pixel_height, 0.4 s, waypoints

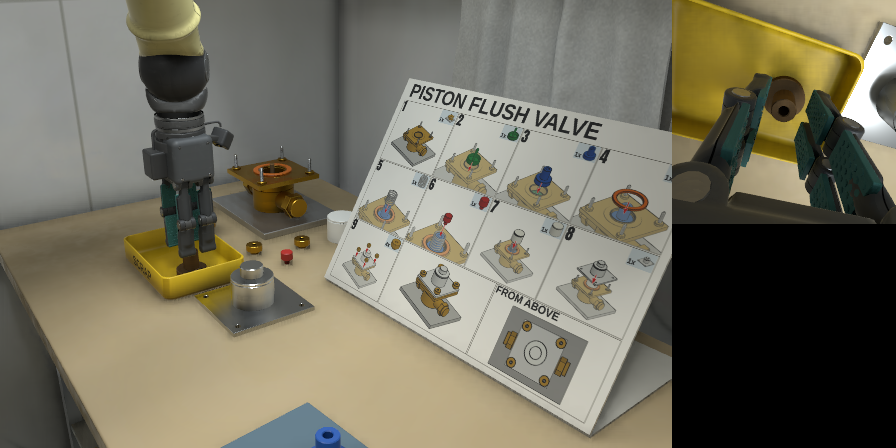R -203 373 864, 0 100 0, 57 0 -82, 33. Camera 437, 0 38 92, 100 0 0

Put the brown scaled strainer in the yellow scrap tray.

R201182128500500500504
